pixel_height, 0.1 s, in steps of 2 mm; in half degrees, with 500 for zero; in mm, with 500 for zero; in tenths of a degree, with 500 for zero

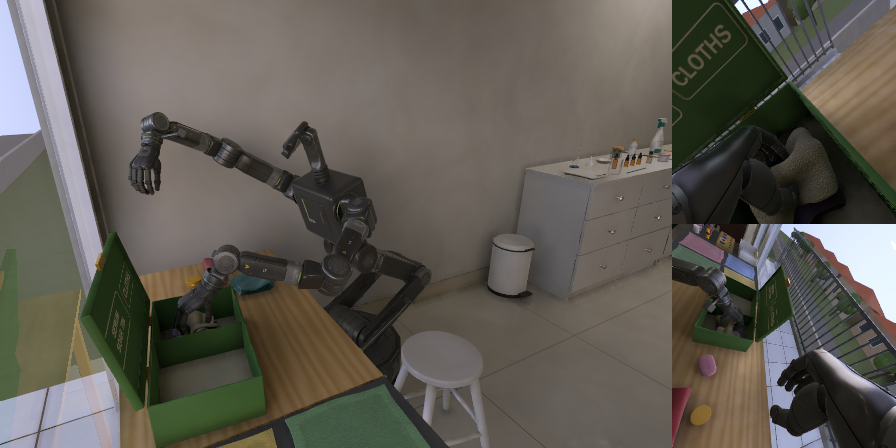R -605 345 1275, 0 100 0, -10 0 -100, 28, tips 15 26 124, 21 68 126, 4 68 125, -13 69 122, -28 71 109. L -405 662 961, 0 100 0, 93 0 38, 36, tips 14 -20 124, 21 -70 125, 4 -71 125, -13 -71 122, -27 -73 109. Base. Camera 1419, -1 35 94, 100 1 0

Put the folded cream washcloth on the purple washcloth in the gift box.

R153188537500500500501t500500500i500500500m500500500r500500500l500500500 L196326377500500500509t500506500i500494500m500495500r500497500l500497500 B500500500
